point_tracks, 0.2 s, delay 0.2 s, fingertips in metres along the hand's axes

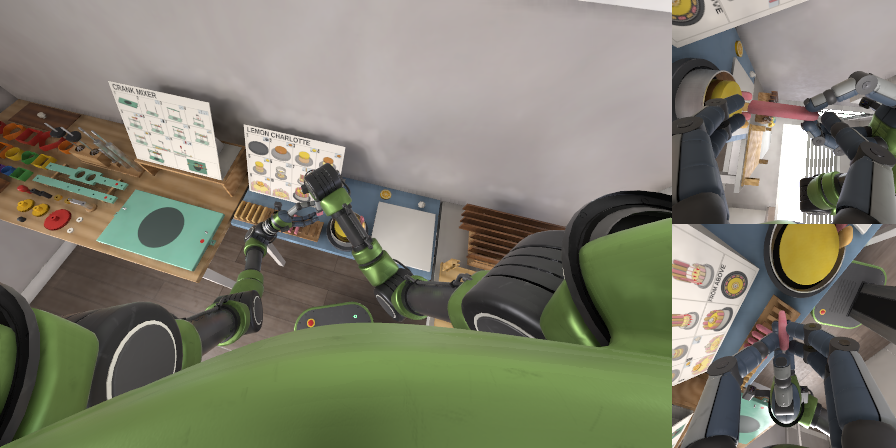R -60 -70 809, 0 42 91, 41 83 -39, 6, tips 0 -12 145, 12 11 146, -12 10 147. L -83 -49 842, 93 -32 19, 4 -42 -90, 85, tips 0 51 145, 12 -50 146, -12 -51 146. Base. Camera 933, 0 -42 -91
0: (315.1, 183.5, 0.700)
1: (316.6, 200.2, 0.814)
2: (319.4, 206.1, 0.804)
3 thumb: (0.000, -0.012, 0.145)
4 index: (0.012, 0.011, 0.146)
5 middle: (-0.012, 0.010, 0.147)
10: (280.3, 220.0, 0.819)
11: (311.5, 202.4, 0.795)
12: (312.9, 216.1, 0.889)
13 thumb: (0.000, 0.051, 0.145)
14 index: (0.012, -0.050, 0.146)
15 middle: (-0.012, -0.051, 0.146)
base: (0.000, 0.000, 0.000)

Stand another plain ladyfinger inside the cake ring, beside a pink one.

0: (334.0, 194.2, 0.700)
1: (333.4, 210.1, 0.813)
2: (335.1, 214.9, 0.805)
3 thumb: (0.000, -0.003, 0.141)
4 index: (0.012, 0.003, 0.143)
5 middle: (-0.012, 0.000, 0.143)
10: (262.2, 217.3, 0.807)
11: (294.4, 197.5, 0.858)
12: (283.2, 222.6, 0.936)
13 thumb: (0.000, 0.067, 0.145)
14 index: (0.012, -0.066, 0.146)
15 middle: (-0.012, -0.066, 0.146)
